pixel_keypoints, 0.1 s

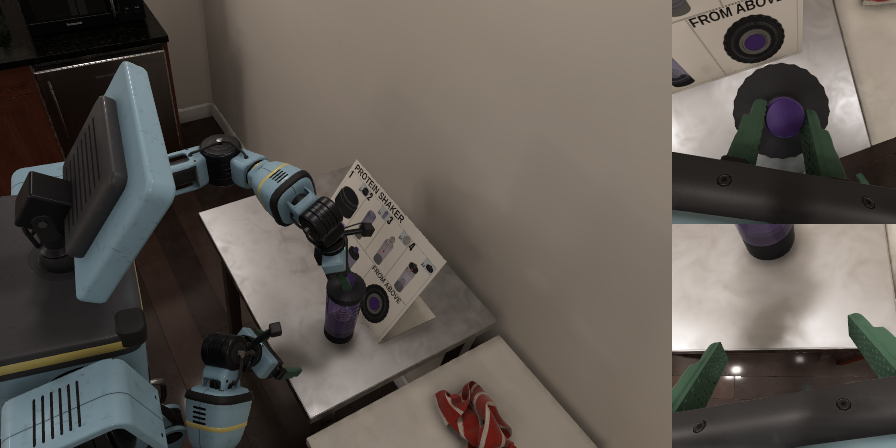R -130 305 1218, 45 24 86, 65 58 -50, 110. L 25 129 1218, 27 67 69, -2 72 -70, 32. Base. Camera 1191, 8 -69 -72

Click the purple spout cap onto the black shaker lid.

R414689500 L496533503509587511509576494 B500500500
